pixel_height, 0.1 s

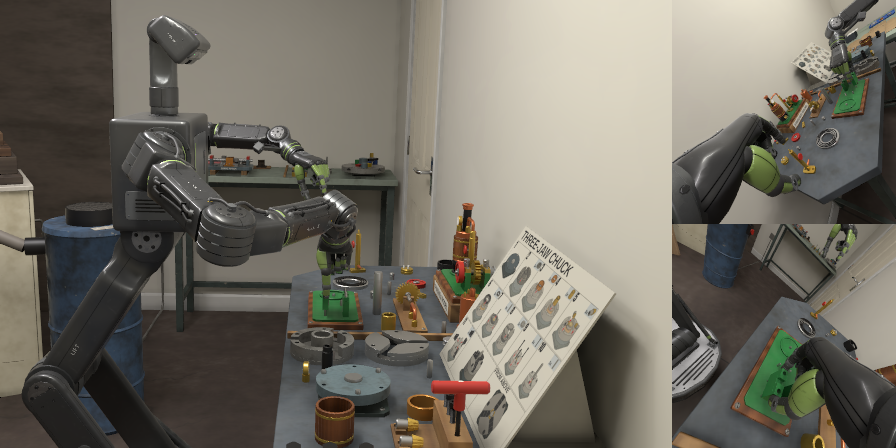R -10 466 1526, -1 100 3, -3 -3 100, 26, tips 15 17 124, 15 71 125, 6 45 63, -10 43 56, -22 41 51. L -49 340 1997, 28 91 -30, -63 41 66, 35, tips 15 -13 125, 15 -81 126, 6 -43 74, -10 -40 66, -21 -39 60. Base. Camera 546, 1 21 98, 100 -3 0

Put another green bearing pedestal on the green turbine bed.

R325292067500500500485t501511498i501490498m500499501r500499500l501500500 L314193206500500500499t500500500i500500500m500500500r500500500l500500500 B500500500
